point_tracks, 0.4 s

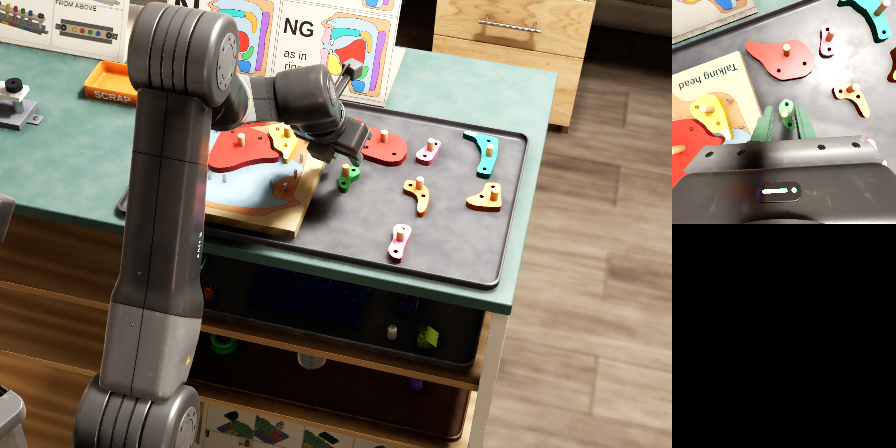R 15 -110 1723, 24 32 92, 87 35 -35, 30. Base. Camera 1168, 2 -72 -69
0: (325.6, 123.1, 1.613)
1: (331.0, 148.4, 1.732)
2: (358.3, 158.7, 1.715)
base: (0.000, 0.000, 0.000)

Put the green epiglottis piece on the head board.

0: (325.6, 132.0, 1.626)
1: (331.0, 156.5, 1.745)
2: (358.1, 166.9, 1.727)
